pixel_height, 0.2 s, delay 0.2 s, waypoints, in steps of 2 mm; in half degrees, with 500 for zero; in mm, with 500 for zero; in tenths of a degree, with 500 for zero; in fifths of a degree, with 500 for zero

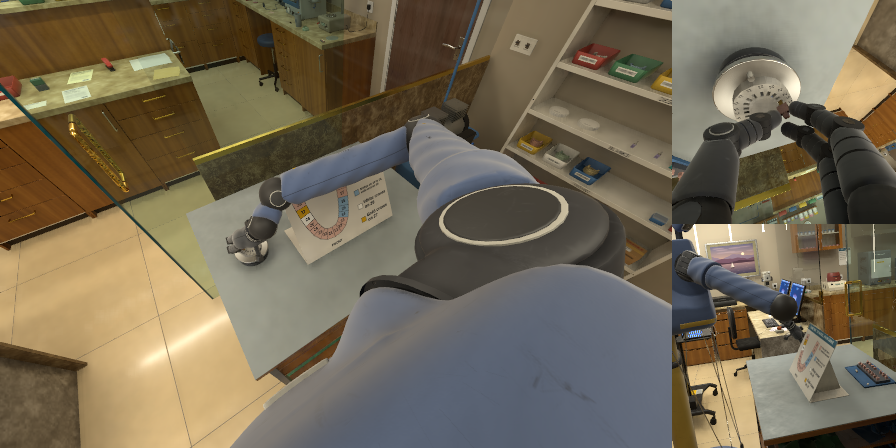R -333 762 500, -51 80 31, -81 -32 -50, 3, tips 0 -15 176, 15 15 178, -15 7 176. Base. Head -45 52. Camera 1728, 0 79 61, 100 0 0

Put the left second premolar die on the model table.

R242243482500500500497t500501499i500495498m500501500 B500500500 E503499
